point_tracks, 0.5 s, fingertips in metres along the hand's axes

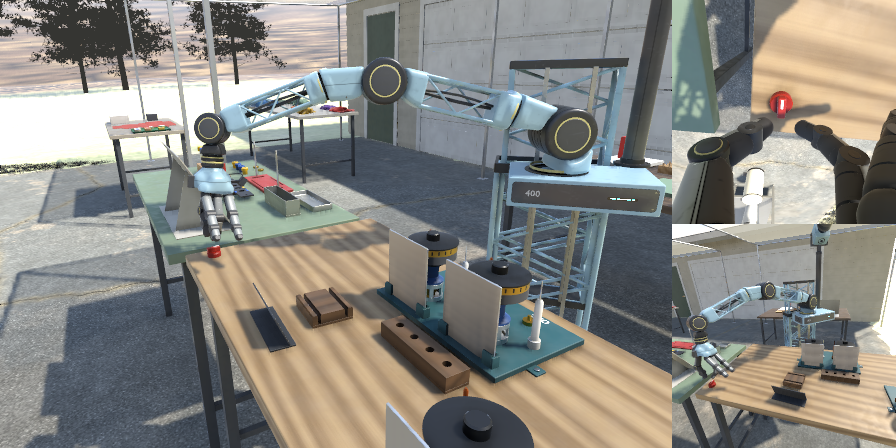R -346 19 1256, -7 98 18, 57 19 -80, 26, tips 0 -26 176, 30 123 159, 0 24 178, -30 125 157. Base. Camera 1362, -3 -94 -33
0: (210.8, 186.6, 1.235)
1: (207.0, 228.2, 1.275)
2: (212.8, 231.5, 1.238)
3 thumb: (0.000, -0.026, 0.176)
4 index: (0.030, 0.123, 0.159)
5 middle: (0.000, 0.024, 0.178)
6 ring: (-0.030, 0.125, 0.157)
base: (0.000, 0.000, 0.000)

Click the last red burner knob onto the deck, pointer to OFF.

0: (211.5, 191.4, 1.239)
1: (207.1, 232.6, 1.279)
2: (212.9, 236.2, 1.242)
4 index: (0.030, 0.125, 0.157)
6 ring: (-0.030, 0.124, 0.157)
